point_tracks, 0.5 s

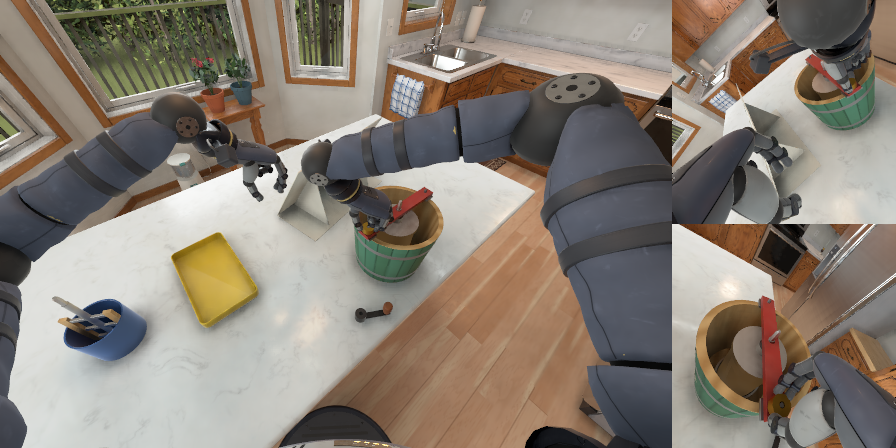R 77 3 591, 0 67 74, 98 -13 12, 21, tips 15 28 124, 24 64 125, 6 65 125, -10 40 62, -21 39 56. L -153 -75 565, 0 67 74, -74 50 -45, 34, tips 15 -23 124, 23 -71 126, 6 -71 126, -10 -40 67, -22 -39 60. Base. Head -2 48. Camera 663, 0 -67 -74
0: (373.0, 185.1, 0.502)
1: (358.8, 225.6, 0.589)
2: (375.7, 223.3, 0.594)
3: (0.015, 0.028, 0.124)
4: (0.024, 0.064, 0.125)
5: (0.006, 0.065, 0.125)
6: (-0.010, 0.040, 0.062)
7: (-0.021, 0.039, 0.056)
10: (255.7, 142.1, 0.476)
11: (257.7, 195.3, 0.553)
12: (278.1, 185.0, 0.577)
13: (0.015, -0.023, 0.124)
14: (0.023, -0.071, 0.126)
15: (0.006, -0.071, 0.126)
16: (-0.010, -0.040, 0.067)
17: (-0.022, -0.039, 0.060)
base: (0.000, 0.000, 0.000)
head: (-0.037, 0.837)

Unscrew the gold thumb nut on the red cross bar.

0: (373.0, 184.7, 0.501)
1: (362.4, 225.9, 0.587)
2: (372.2, 222.5, 0.594)
3: (0.016, 0.044, 0.119)
4: (0.023, 0.055, 0.122)
5: (0.006, 0.056, 0.122)
6: (-0.010, 0.041, 0.058)
7: (-0.021, 0.039, 0.052)
10: (255.7, 142.1, 0.476)
11: (257.7, 195.4, 0.553)
12: (278.2, 185.0, 0.577)
13: (0.015, -0.022, 0.124)
14: (0.023, -0.072, 0.126)
15: (0.006, -0.072, 0.125)
17: (-0.021, -0.039, 0.059)
